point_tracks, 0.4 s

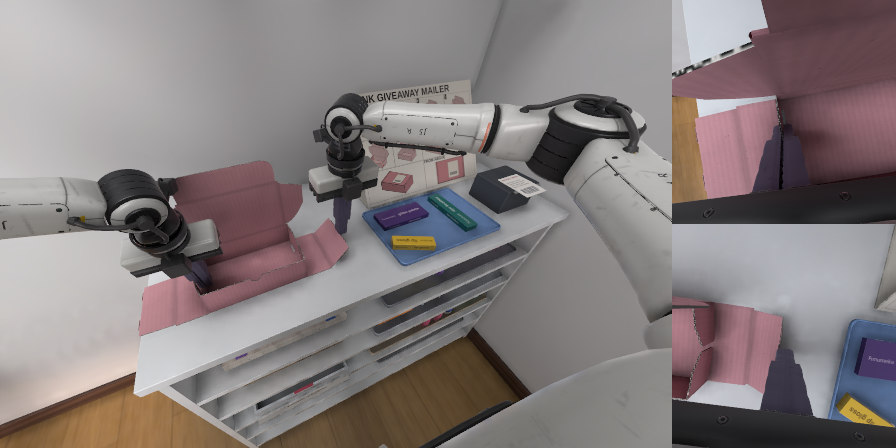R 12 8 588, -3 68 73, 91 -29 31, 0. L -273 115 518, -10 55 83, 92 -26 29, 1. Base. Head -22 42. Camera 448, 0 -74 -67
0: (342.4, 186.0, 0.500)
1: (336.2, 227.5, 0.585)
2: (343.8, 225.0, 0.591)
10: (179.7, 252.2, 0.419)
11: (208.8, 276.9, 0.521)
12: (197.9, 280.2, 0.515)
base: (0.000, 0.000, 0.000)
head: (-0.384, 0.734)

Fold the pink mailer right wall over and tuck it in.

0: (326.8, 186.8, 0.486)
1: (322.0, 229.5, 0.570)
2: (330.1, 226.9, 0.576)
10: (182.2, 256.2, 0.426)
11: (210.3, 280.4, 0.528)
12: (200.1, 283.5, 0.522)
